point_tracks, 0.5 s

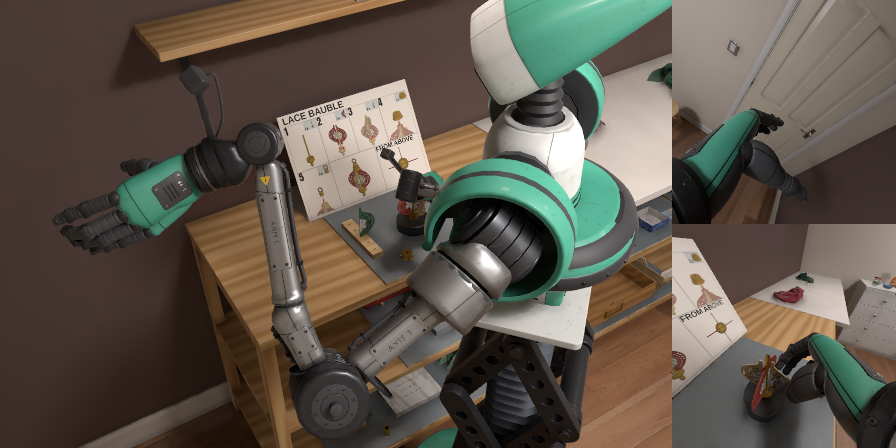R 218 -72 1654, -12 39 91, 82 -48 31, 13, tips 15 33 125, 23 61 125, 6 61 126, -9 40 66, -21 39 59. L -300 -38 803, -81 2 58, 44 -64 63, 96, tips 15 12 123, 21 -106 124, 4 -106 125, -13 -107 122, -28 -104 102. Base. Camera 1875, -6 -80 -60
0: (431.0, 174.1, 1.544)
1: (414.0, 198.3, 1.649)
2: (423.9, 192.4, 1.659)
3: (0.015, 0.033, 0.125)
4: (0.023, 0.061, 0.125)
5: (0.006, 0.061, 0.126)
6: (-0.009, 0.040, 0.066)
7: (-0.021, 0.039, 0.059)
10: (159.0, 187.9, 0.733)
11: (126.8, 165.8, 0.840)
12: (64.4, 221.9, 0.767)
13: (0.015, 0.012, 0.123)
14: (0.021, -0.106, 0.124)
15: (0.004, -0.106, 0.125)
16: (-0.013, -0.107, 0.122)
17: (-0.028, -0.104, 0.102)
base: (0.000, 0.000, 0.000)

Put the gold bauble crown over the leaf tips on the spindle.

0: (436.1, 167.2, 1.510)
1: (418.5, 192.4, 1.614)
2: (428.5, 186.4, 1.624)
10: (159.1, 187.8, 0.733)
11: (126.8, 165.7, 0.840)
12: (64.5, 221.8, 0.767)
